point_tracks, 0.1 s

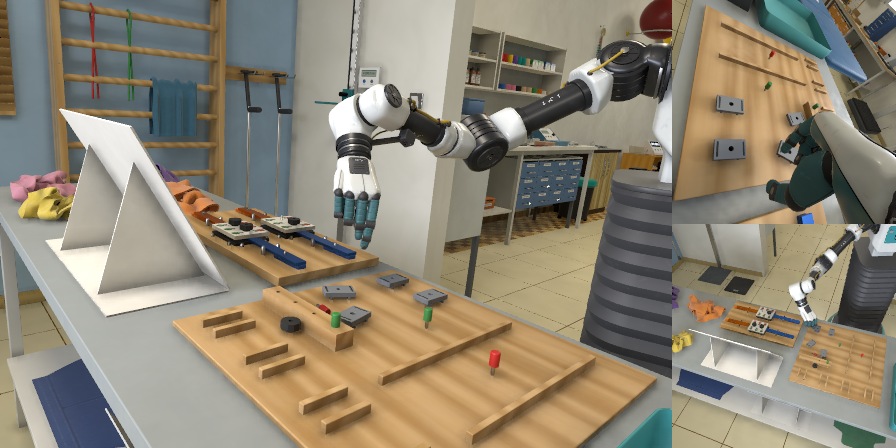R 45 22 853, -7 97 24, 12 25 -96, 23, tips 15 20 124, 15 74 125, 6 43 74, -10 40 66, -21 39 60. Base. Camera 315, 7 -97 -24
0: (367.0, 167.0, 0.824)
1: (358.9, 232.5, 0.874)
2: (363.2, 239.3, 0.832)
3: (0.015, 0.020, 0.124)
4: (0.015, 0.074, 0.125)
5: (0.006, 0.043, 0.074)
6: (-0.010, 0.040, 0.066)
7: (-0.021, 0.039, 0.060)
base: (0.000, 0.000, 0.000)

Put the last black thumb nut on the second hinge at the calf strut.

0: (369.2, 167.7, 0.819)
1: (360.4, 233.5, 0.869)
2: (366.0, 240.5, 0.826)
7: (-0.021, 0.039, 0.059)
